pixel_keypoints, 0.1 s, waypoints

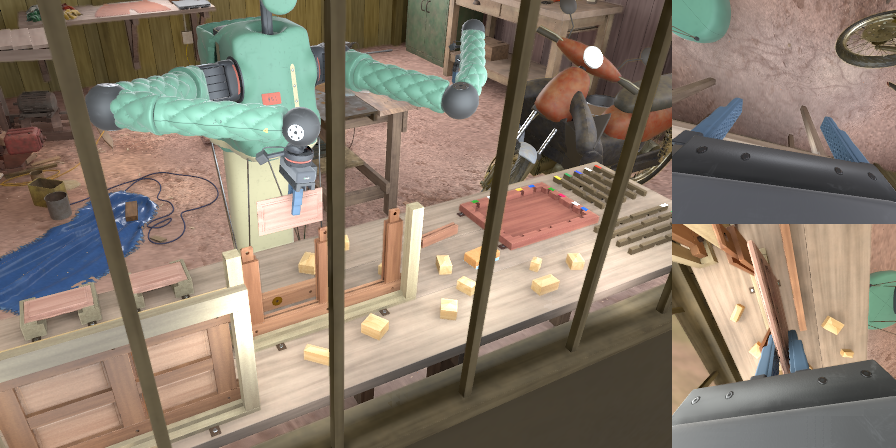R -102 -39 1389, -11 86 49, -43 -49 76, 13. L 521 -559 2287, 0 84 54, 86 -27 43, 110. Base. Camera 1038, 0 -84 -54

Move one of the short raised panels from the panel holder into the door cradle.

R492390505489460508486455501 L632246500640287500616295500 B500500500
